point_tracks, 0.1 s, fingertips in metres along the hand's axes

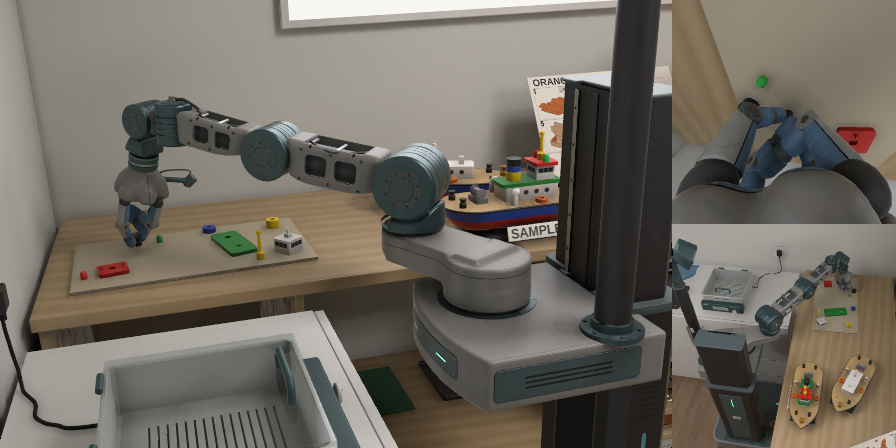R -418 24 1581, -18 88 44, -50 30 -81, 9, tips 0 -9 157, -23 0 97, 0 19 161, 14 0 130. Base. Camera 557, -4 -94 -32
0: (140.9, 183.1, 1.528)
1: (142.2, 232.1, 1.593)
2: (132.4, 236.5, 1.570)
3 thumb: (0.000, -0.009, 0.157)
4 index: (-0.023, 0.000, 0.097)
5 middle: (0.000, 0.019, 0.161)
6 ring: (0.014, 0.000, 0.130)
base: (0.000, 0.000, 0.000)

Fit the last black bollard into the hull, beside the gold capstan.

0: (147.1, 177.0, 1.514)
1: (146.7, 227.4, 1.575)
2: (139.9, 230.3, 1.559)
3 thumb: (0.000, -0.006, 0.156)
4 index: (-0.024, 0.000, 0.098)
5 middle: (0.000, 0.014, 0.159)
6 ring: (0.017, 0.000, 0.127)
